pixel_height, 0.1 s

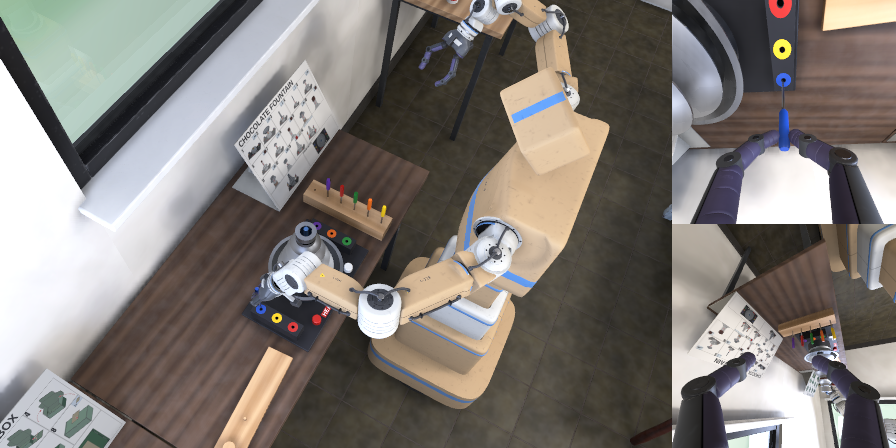R 357 1271 1278, -54 77 -33, 52 0 -85, 65, tips 0 -41 146, 0 40 147. L -140 1456 623, -40 89 22, -48 0 -87, 8, tips 0 13 146, 0 -12 147. Base. Camera 1647, 4 87 50, 100 -5 0

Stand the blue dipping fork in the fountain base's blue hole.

R430073376500500500501t500500500i500500500 L258290189500500500492t500496498i500507498 B500500500
